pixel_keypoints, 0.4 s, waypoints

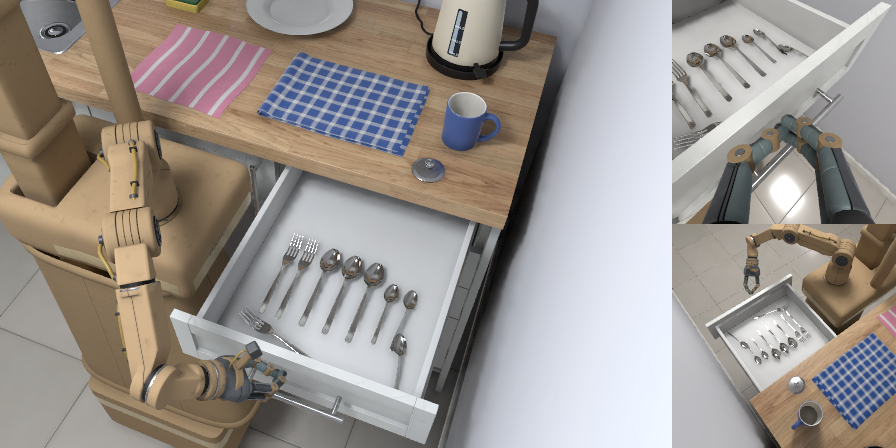R -101 252 1051, 67 13 73, 46 70 -54, 0, tips 0 -2 122, 10 4 123, -10 4 123. Camera 1081, 2 -62 -79

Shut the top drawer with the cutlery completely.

R391715532444702529449716530t500503499i500498499m500498499
